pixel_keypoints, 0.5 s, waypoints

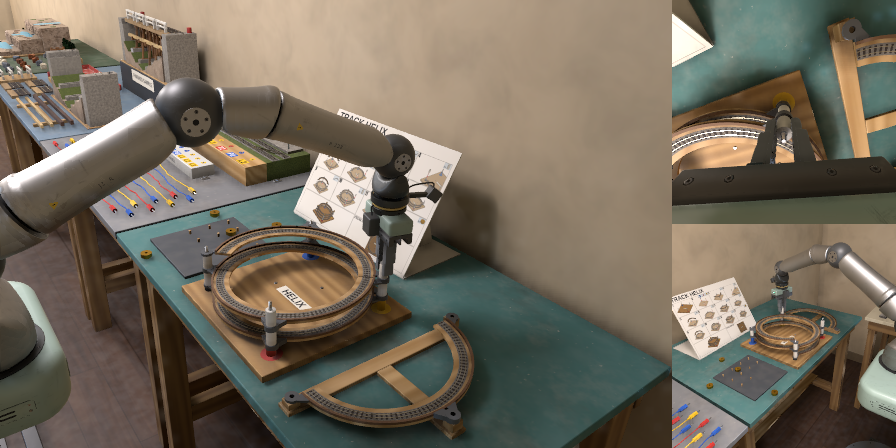R 93 81 1139, -3 90 44, 36 42 -83, 16. Base. Camera 691, 3 -89 -45

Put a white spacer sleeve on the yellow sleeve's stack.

R552477500541550507553572493 B500500500
